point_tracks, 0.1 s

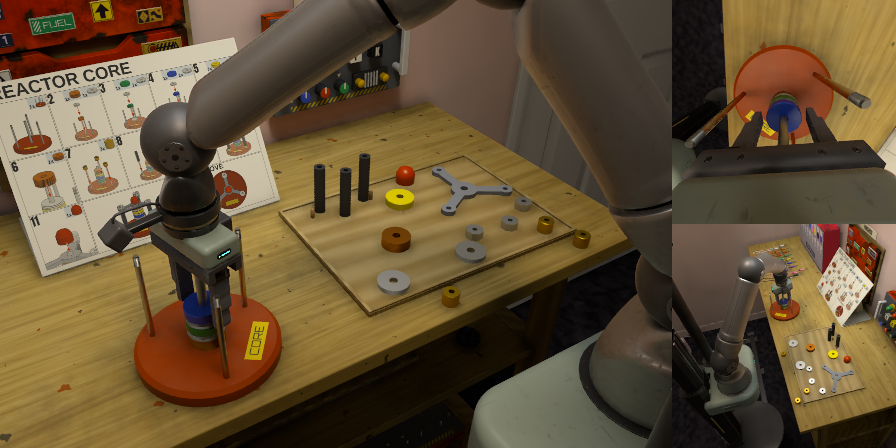R -162 97 792, -1 82 58, -73 -40 56, 62. Base. Camera 1479, 1 -82 -58
0: (190.3, 221.8, 0.723)
1: (223.1, 318.4, 0.769)
2: (182.1, 286.9, 0.815)
base: (0.000, 0.000, 0.000)

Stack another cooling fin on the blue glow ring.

0: (189.7, 216.7, 0.719)
1: (222.5, 314.0, 0.765)
2: (181.4, 282.6, 0.811)
